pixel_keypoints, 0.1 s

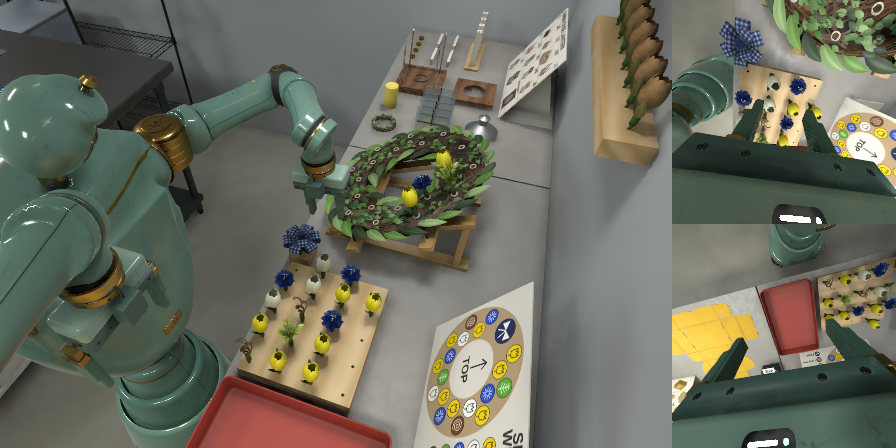R -267 148 594, 1 67 74, 35 -70 62, 110. L -20 -30 997, 10 68 73, 94 18 -30, 55. Base. Camera 971, -1 -67 -75

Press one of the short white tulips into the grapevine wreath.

R261589500 L481443524499507527468495522 B500500500
